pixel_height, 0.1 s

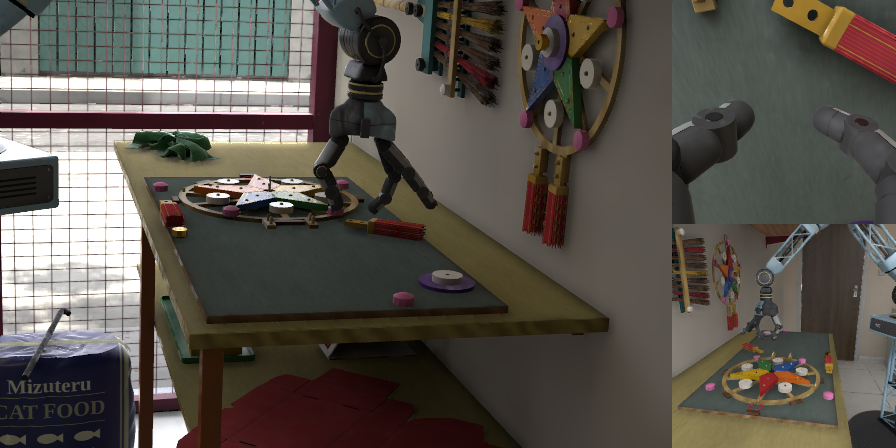R 59 434 1882, -2 100 1, 100 2 4, 42, tips 0 -34 176, 30 124 157, 0 31 178, -30 124 157. Base. Camera 517, 1 25 97, 100 -5 0

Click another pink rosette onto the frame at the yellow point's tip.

R363207083499498500501t500500500i500500501m500500500r500501500 B500500500
